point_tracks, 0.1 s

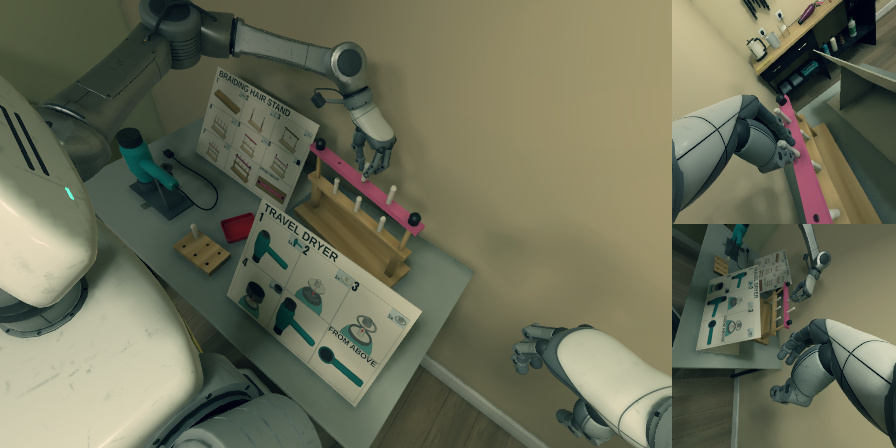R 243 190 397, 15 55 82, -31 -76 57, 43, tips 14 21 134, 26 80 136, 7 80 135, -11 44 71. L 73 -131 816, -9 61 79, -76 -55 34, 3, tips 16 -38 134, 26 -58 136, 7 -57 135, -11 -46 60. Base. Camera 861, 11 -61 -78
0: (595.5, 366.3, 0.299)
1: (564.9, 418.2, 0.379)
2: (528.9, 361.2, 0.415)
3: (0.014, 0.021, 0.134)
4: (0.026, 0.080, 0.136)
5: (0.007, 0.080, 0.135)
6: (-0.011, 0.044, 0.071)
10: (375.0, 125.3, 0.721)
11: (362.0, 165.2, 0.820)
12: (369.9, 170.1, 0.812)
13: (0.016, -0.038, 0.134)
14: (0.026, -0.058, 0.136)
15: (0.007, -0.057, 0.135)
16: (-0.011, -0.046, 0.060)
base: (0.000, 0.000, 0.000)

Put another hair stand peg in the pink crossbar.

0: (595.5, 366.3, 0.299)
1: (565.2, 418.4, 0.379)
2: (528.8, 361.0, 0.415)
3: (0.014, 0.020, 0.134)
4: (0.025, 0.080, 0.136)
10: (375.1, 125.1, 0.721)
11: (362.6, 165.4, 0.819)
12: (369.5, 169.6, 0.812)
13: (0.013, -0.046, 0.131)
14: (0.024, -0.051, 0.133)
15: (0.007, -0.056, 0.134)
